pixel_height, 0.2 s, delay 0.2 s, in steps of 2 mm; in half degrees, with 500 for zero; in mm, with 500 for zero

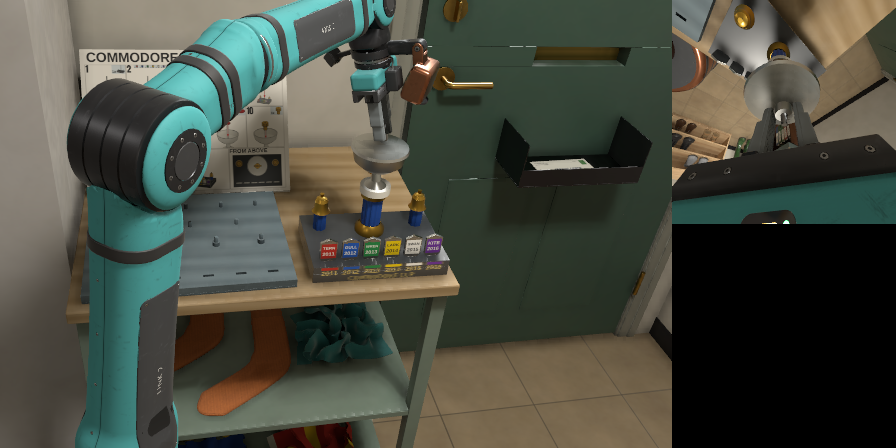R 130 556 1116, 24 97 -10, 38 0 92, 25. Camera 1590, 5 57 82, 100 -8 0

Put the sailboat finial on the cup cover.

R382125521500500500510
